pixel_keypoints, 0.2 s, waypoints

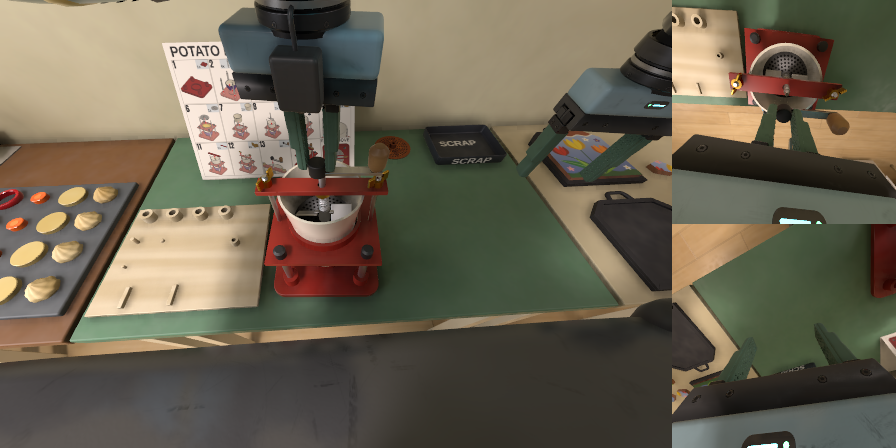R 326 -80 328, 1 56 83, -99 -9 7, 81. L -22 -76 256, 0 56 83, 99 10 -7, 21. Base. Head -4 56. Camera 452, 0 -55 -83

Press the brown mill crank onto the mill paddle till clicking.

R816284501 L471189553491391536474389531 B500500500 E500499
